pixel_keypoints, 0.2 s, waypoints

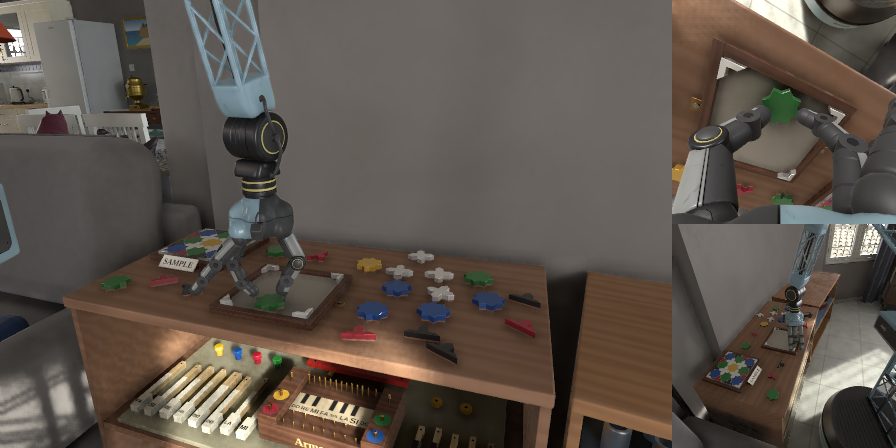R -130 114 859, 2 95 31, -100 3 -1, 31, tips 0 -29 176, 30 123 159, 0 26 178, -30 123 159. Base. Camera 422, -4 -95 -31

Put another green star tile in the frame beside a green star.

R412484503432574503403576503t500500500i500502498m500502500r500502498 B500500500
